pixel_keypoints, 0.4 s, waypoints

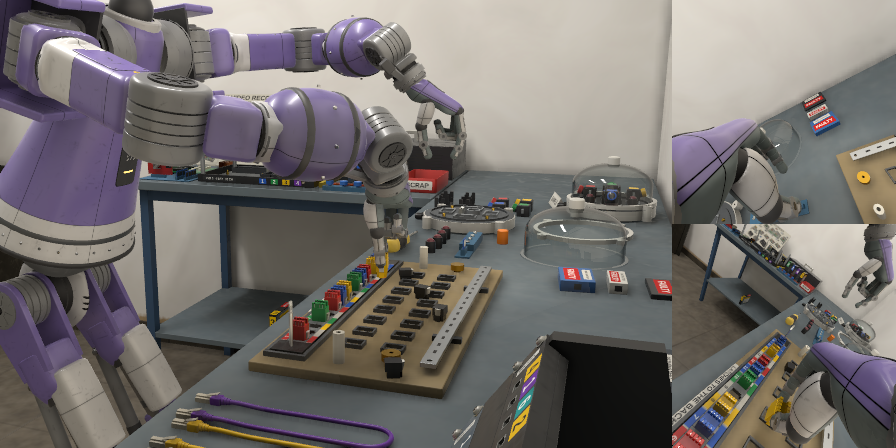R 71 49 1152, 2 97 25, 22 -25 94, 6, tips 15 31 124, 16 60 125, 6 45 63, -10 42 56. L 198 -136 1411, 0 98 21, -100 -1 8, 19, tips 15 -23 125, 15 -70 125, 6 -43 74, -10 -40 66. Base. Camera 384, 0 -98 -21

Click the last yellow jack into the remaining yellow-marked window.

R509443437510567442503561435t504532486i505469484m500500500r500500500 L605295500594391500612391500t500500500i500500500m500499499r500499499 B499500500
